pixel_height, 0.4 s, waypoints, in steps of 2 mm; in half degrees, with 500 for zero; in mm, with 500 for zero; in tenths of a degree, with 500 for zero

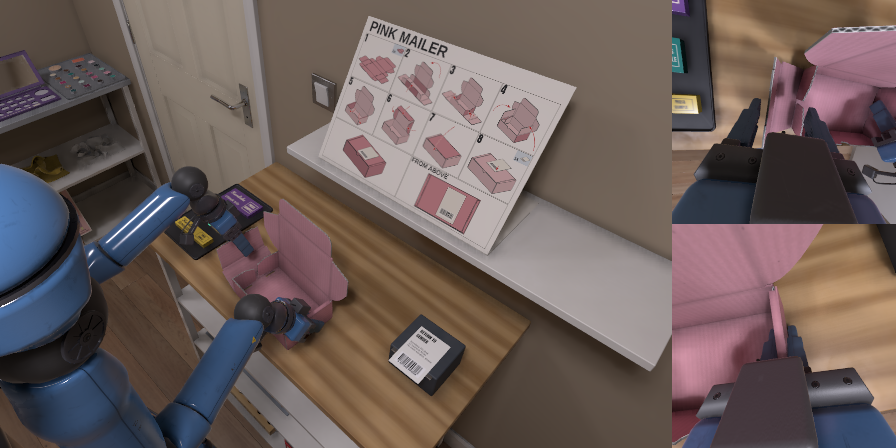R -54 935 634, 49 77 42, 66 -1 -75, 13. L -244 852 814, 32 94 11, 65 -14 -75, 64. Base. Camera 1808, 0 70 72, 100 0 0

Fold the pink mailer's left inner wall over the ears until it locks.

R315324433502501497487 L239249463463500468530 B500500500
